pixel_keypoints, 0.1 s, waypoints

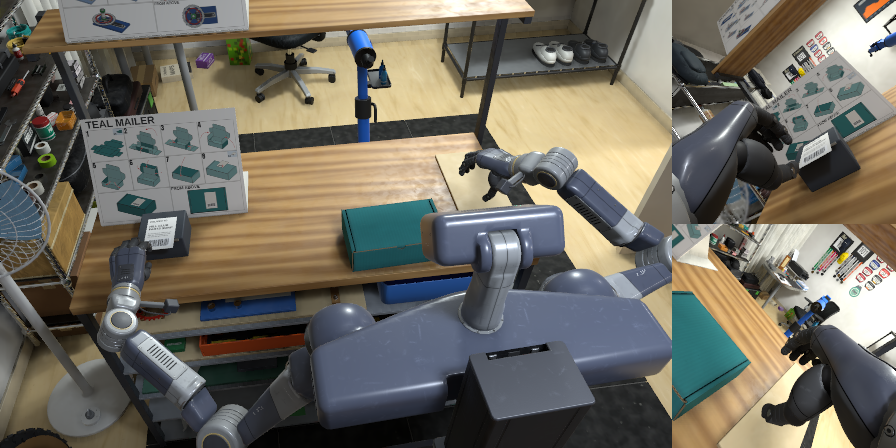R 342 -99 1283, -17 47 87, -54 -78 32, 71, tips 15 4 124, 21 90 125, 4 90 125, -13 90 121, -28 92 108. L -448 80 1238, -8 -9 99, 10 99 9, 23, tips 15 -28 125, 21 -66 126, 4 -66 125, -12 -66 121, -27 -68 109. Base. Camera 1926, -2 -71 -71

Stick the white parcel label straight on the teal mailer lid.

R658396500648459501627420499t500500500i499500500m500500500r500500500 L304591532318570528314542517t500500499i500500500m500500499r500500500l500500500 B501500500
